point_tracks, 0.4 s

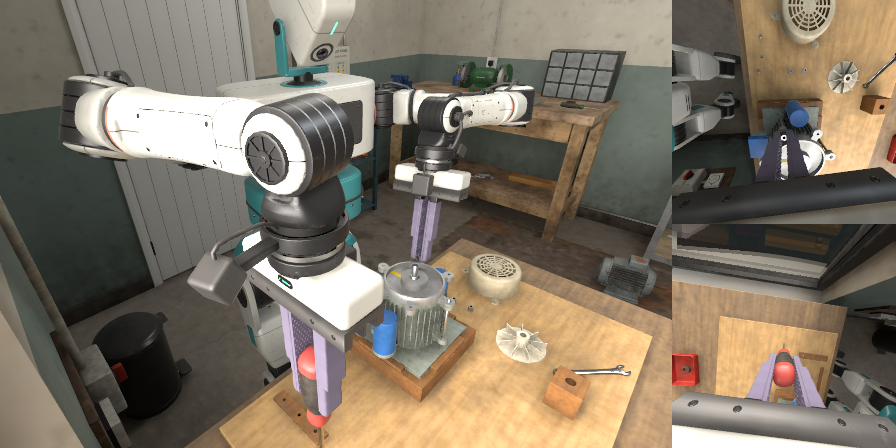R -20 170 388, 2 87 49, -70 -33 63, 28. L 167 56 732, -5 95 31, 79 23 -57, 10. Base. Camera 597, -2 -87 -49
0: (309.2, 296.8, 0.329)
1: (332.3, 401.2, 0.372)
2: (300.8, 372.9, 0.403)
10: (428.2, 191.7, 0.695)
11: (427.1, 253.5, 0.724)
12: (413.2, 249.4, 0.740)
base: (0.000, 0.000, 0.000)

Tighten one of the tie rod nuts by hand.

0: (308.9, 296.7, 0.328)
1: (322.5, 392.5, 0.381)
2: (309.3, 380.7, 0.394)
10: (427.7, 191.5, 0.695)
11: (421.8, 254.1, 0.719)
12: (418.3, 248.8, 0.745)
